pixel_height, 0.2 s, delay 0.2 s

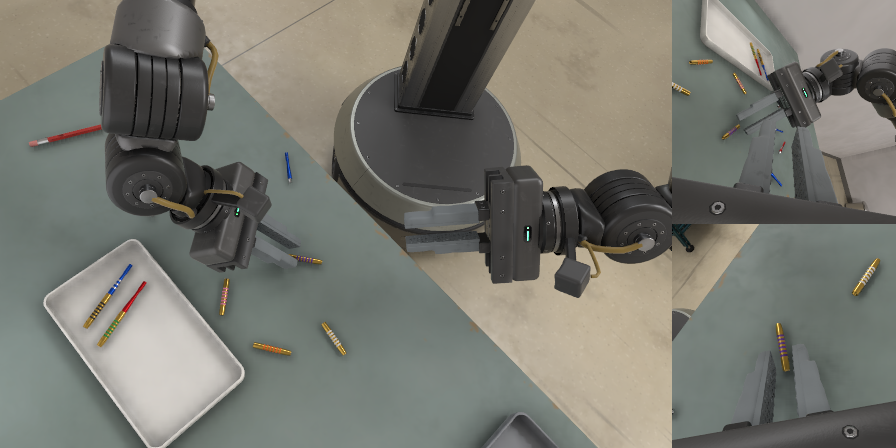R 10 612 244, 68 72 -10, -15 0 -99, 16. L 142 495 225, -97 25 -2, -20 -73 66, 16. Camera 636, 10 90 42, 99 -11 0

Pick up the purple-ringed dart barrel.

R292253017500499500484 L416231141
